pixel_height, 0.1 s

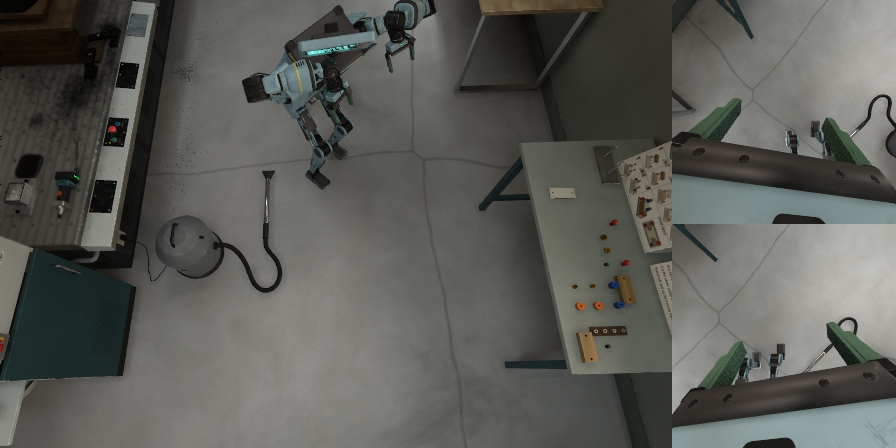R 3 1435 1064, 25 93 -26, -55 -8 -83, 110. L 278 1436 1325, 25 93 -26, -85 8 -53, 110. Base. Camera 1793, -2 94 35, 100 2 0

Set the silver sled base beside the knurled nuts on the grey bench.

R343110358 L401063357500500500500 B553467525
